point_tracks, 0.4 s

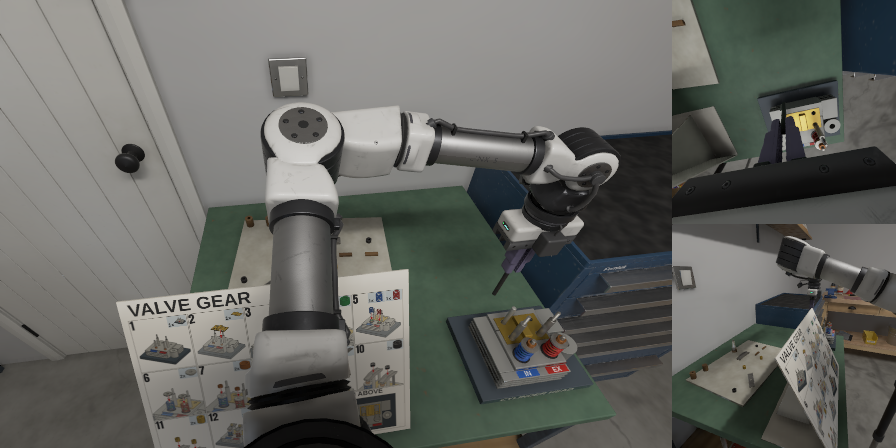R 319 73 581, 0 71 71, 99 -10 10, 7. Base. Camera 657, 0 -71 -70
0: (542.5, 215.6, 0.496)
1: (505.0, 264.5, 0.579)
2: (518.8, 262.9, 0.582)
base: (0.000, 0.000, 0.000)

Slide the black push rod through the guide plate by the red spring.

0: (595.6, 230.9, 0.469)
1: (549.2, 279.9, 0.552)
2: (562.5, 278.2, 0.555)
